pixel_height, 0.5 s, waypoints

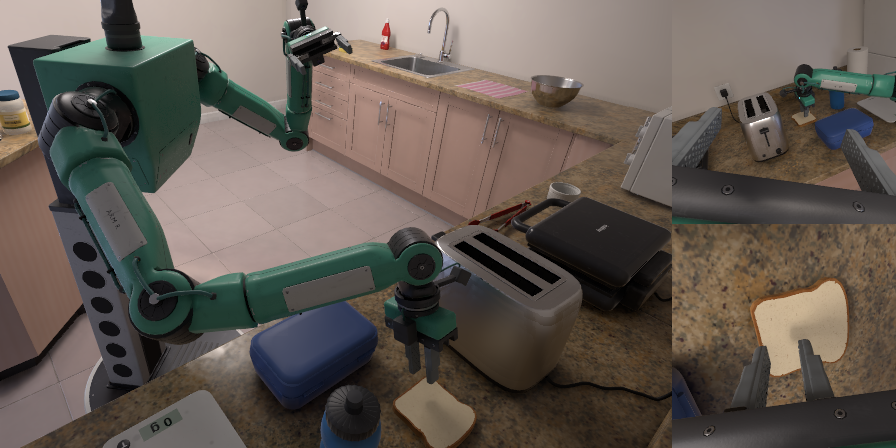R 174 580 477, 18 96 -22, 62 -28 -73, 27. L -14 218 1071, 36 11 -93, -88 37 -30, 110. Camera 648, 3 53 84, 100 -5 0

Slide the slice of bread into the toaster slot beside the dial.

R414382033 L324058430
